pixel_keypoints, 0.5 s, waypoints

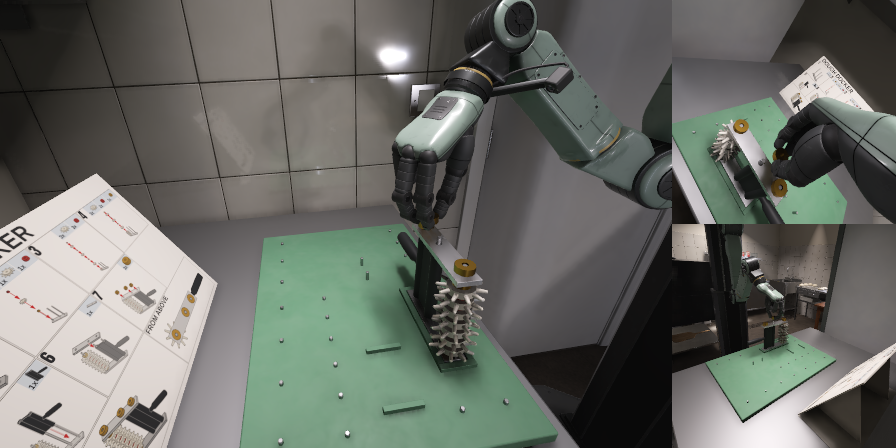R 140 -18 463, 3 88 47, -83 28 -48, 17, tips 20 38 148, 31 74 150, 8 73 150, -13 52 67. Base. Camera 422, -4 -89 -46

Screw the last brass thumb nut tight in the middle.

R606367503601486495591493509t501512497i499493498m500494498r500500500 B500500500
